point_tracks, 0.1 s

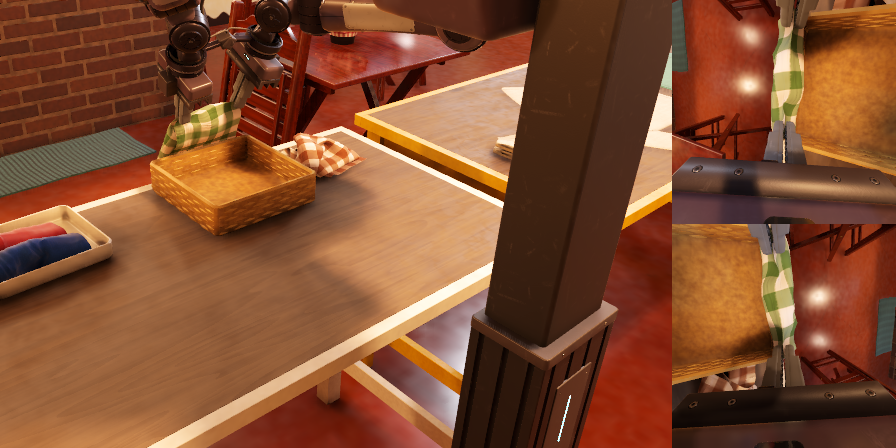R -191 -242 1429, -41 67 62, -59 -71 38, 3. L -284 -202 1356, -20 58 79, 59 71 -37, 2. Base. Camera 666, 4 -87 -50
0: (258.5, 49.0, 1.355)
1: (240.5, 102.9, 1.425)
2: (234.2, 95.4, 1.433)
10: (184.5, 65.6, 1.262)
11: (185.1, 118.2, 1.352)
12: (178.9, 110.3, 1.360)
base: (0.000, 0.000, 0.000)

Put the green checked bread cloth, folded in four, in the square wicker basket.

0: (262.7, 57.9, 1.354)
1: (245.0, 111.9, 1.423)
2: (238.3, 103.9, 1.432)
10: (188.8, 75.2, 1.260)
11: (189.2, 127.8, 1.350)
12: (182.7, 119.6, 1.359)
